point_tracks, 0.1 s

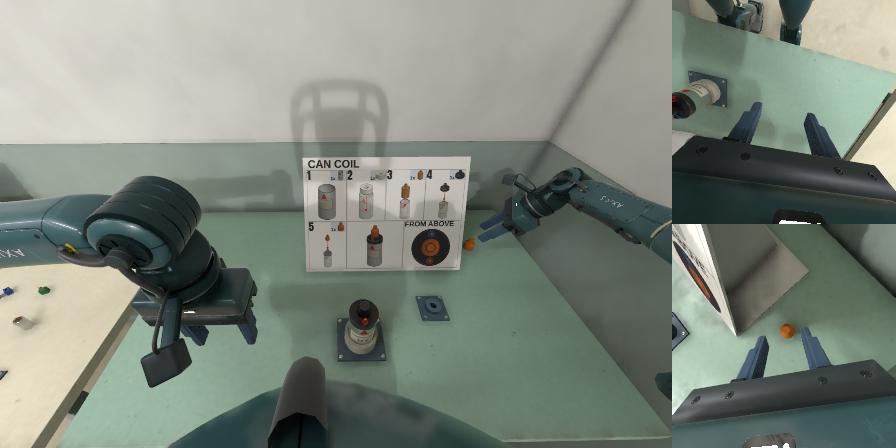R 414 20 678, -44 49 75, 48 -58 66, 45. L -154 155 341, 0 75 66, -100 2 -2, 60. Base. Camera 1344, 0 -75 -67
0: (528.8, 207.1, 0.587)
1: (482.9, 237.7, 0.656)
2: (484.7, 223.5, 0.699)
10: (191.1, 283.4, 0.262)
11: (196.2, 334.0, 0.341)
12: (253.5, 332.7, 0.342)
base: (0.000, 0.000, 0.000)

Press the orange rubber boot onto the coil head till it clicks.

0: (520.6, 208.6, 0.600)
1: (476.6, 238.4, 0.669)
2: (478.9, 224.5, 0.712)
10: (190.8, 283.6, 0.261)
11: (196.0, 334.2, 0.341)
12: (253.4, 332.9, 0.342)
